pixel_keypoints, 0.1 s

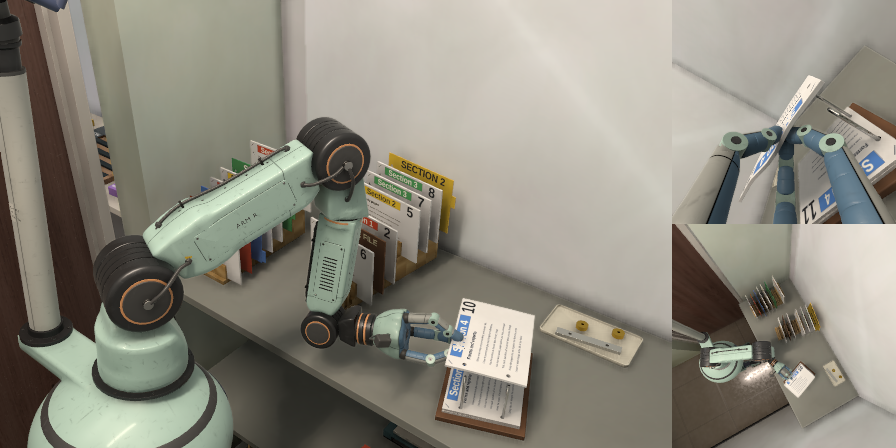R 216 211 1216, 95 8 -30, 8 86 50, 0, tips 0 -8 145, 6 6 144, -5 6 144. Base. Camera 949, 0 -85 -53

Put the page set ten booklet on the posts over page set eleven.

R555667509619660503619696516t500529478i469480470m530480469
